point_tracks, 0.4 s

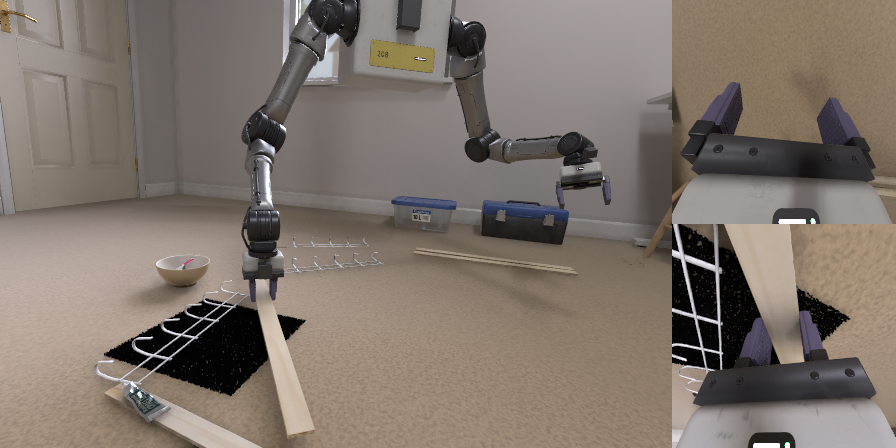R -181 173 877, -6 97 23, 95 -2 32, 36. L 690 -64 986, -9 93 -35, -87 9 48, 94. Base. Camera 412, 5 -98 -20
0: (262.1, 246.3, 0.850)
1: (250.0, 293.7, 0.868)
2: (273.1, 291.9, 0.886)
10: (576.9, 162.1, 1.027)
11: (558.9, 202.2, 1.013)
12: (608.5, 197.3, 0.959)
base: (0.000, 0.000, 0.000)

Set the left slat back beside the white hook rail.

0: (262.3, 246.4, 0.849)
1: (257.7, 293.2, 0.873)
2: (266.2, 292.5, 0.880)
10: (577.4, 162.0, 1.027)
11: (559.4, 202.2, 1.013)
12: (609.0, 197.2, 0.958)
